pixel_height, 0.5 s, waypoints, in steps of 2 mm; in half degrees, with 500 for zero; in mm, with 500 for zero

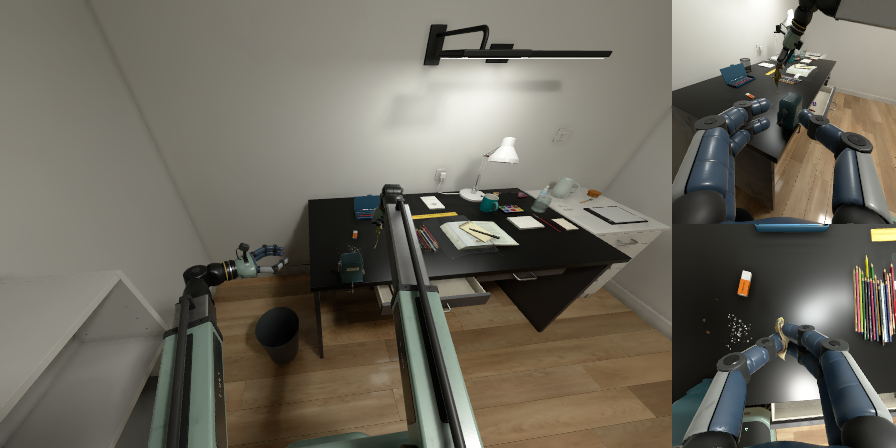R 203 602 814, 3 89 46, 99 -8 11, 0, tips 0 -7 146, 12 6 148, -12 5 147. L -183 538 544, 82 17 54, 55 0 -84, 30, tips 0 24 146, 12 -23 146, -12 -23 146. Camera 1535, 0 60 80, 100 0 0

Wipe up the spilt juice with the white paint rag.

Rt500512494i500490495m500491496 L281255498500500500501t500501500i500500500m500500500
